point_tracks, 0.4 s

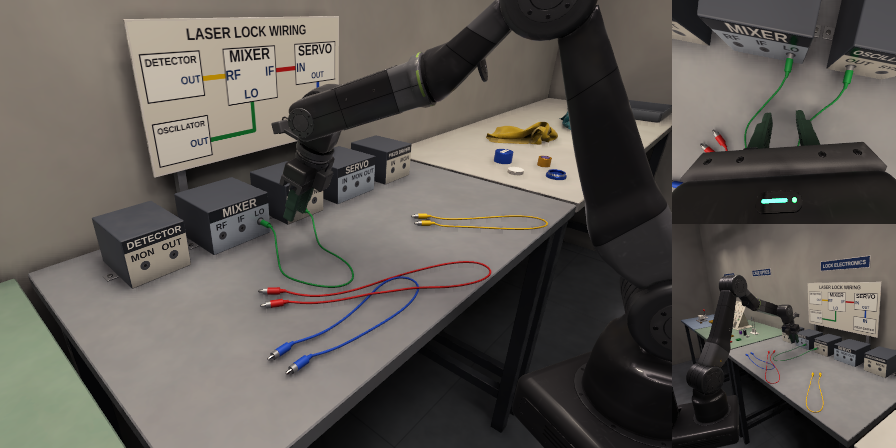R -82 -28 882, -30 77 57, 48 -39 79, 34. Base. Camera 462, 0 -90 -44
0: (310.7, 158.8, 0.813)
1: (287.2, 214.3, 0.861)
2: (301.8, 204.5, 0.903)
base: (0.000, 0.000, 0.000)

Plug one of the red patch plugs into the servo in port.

0: (298.5, 180.9, 0.727)
1: (274.3, 245.5, 0.760)
2: (283.1, 231.6, 0.807)
